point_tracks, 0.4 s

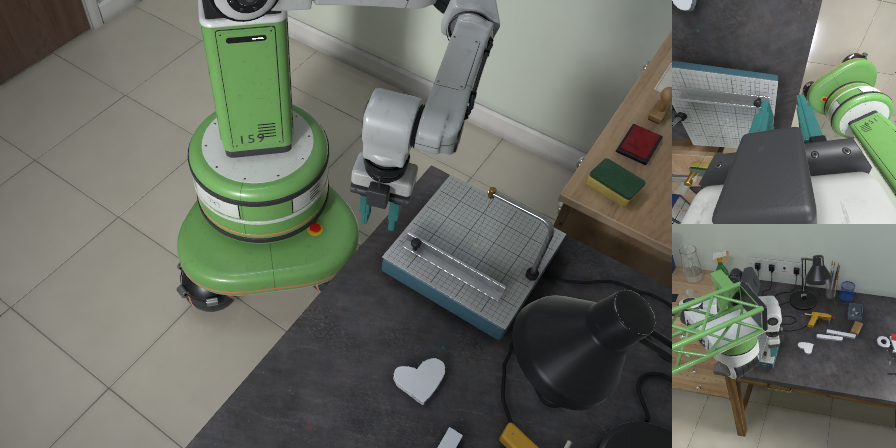R 74 -12 1097, -2 61 79, -95 -25 17, 36. Camera 1029, 1 -61 -79
0: (384.3, 167.6, 1.002)
1: (394.9, 219.8, 1.092)
2: (362.8, 211.6, 1.102)

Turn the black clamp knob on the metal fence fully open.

0: (422.2, 179.2, 1.046)
1: (429.8, 229.1, 1.136)
2: (399.2, 220.0, 1.147)
